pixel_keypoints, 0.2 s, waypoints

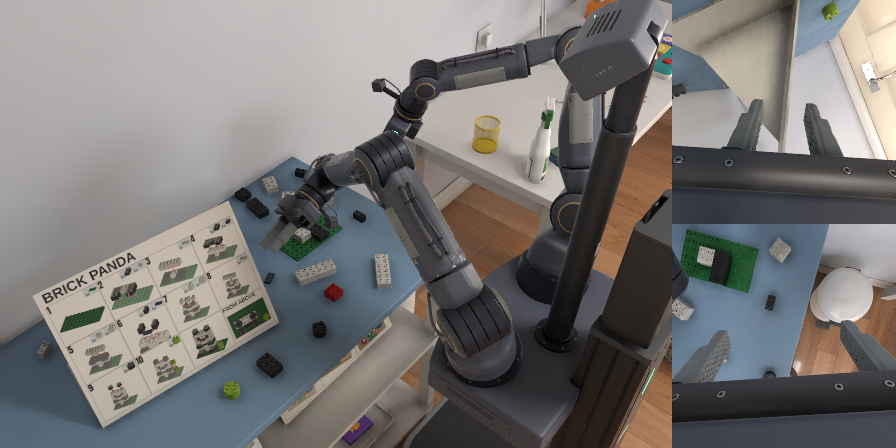R 119 -179 1617, -33 58 75, 40 -63 67, 110. L -145 46 1494, -61 74 -28, 51 10 -85, 40. Base. Camera 1193, -3 -73 -68

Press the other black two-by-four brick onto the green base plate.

R568335500 L468475500439535497427531498 B500500500
